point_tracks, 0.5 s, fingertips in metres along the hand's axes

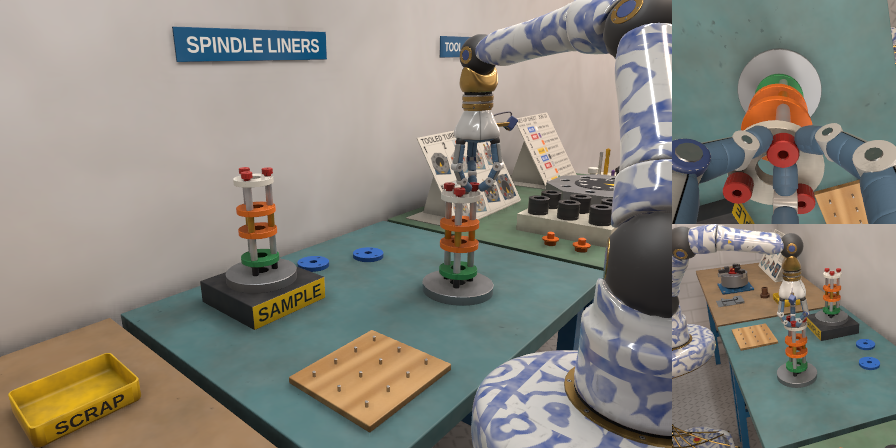R 285 -84 1028, 4 96 29, -9 29 -95, 18, tips 0 -18 147, 15 9 147, -14 9 147. Base. Camera 1289, -4 -96 -29
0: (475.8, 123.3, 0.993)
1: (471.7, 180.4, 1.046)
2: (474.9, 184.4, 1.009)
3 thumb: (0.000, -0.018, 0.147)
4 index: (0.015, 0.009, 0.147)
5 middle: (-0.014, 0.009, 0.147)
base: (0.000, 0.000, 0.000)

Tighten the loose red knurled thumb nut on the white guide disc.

0: (475.6, 123.1, 0.993)
1: (477.5, 181.7, 1.031)
2: (468.9, 182.8, 1.024)
3 thumb: (0.000, -0.008, 0.142)
4 index: (0.003, 0.001, 0.140)
5 middle: (-0.002, 0.000, 0.139)
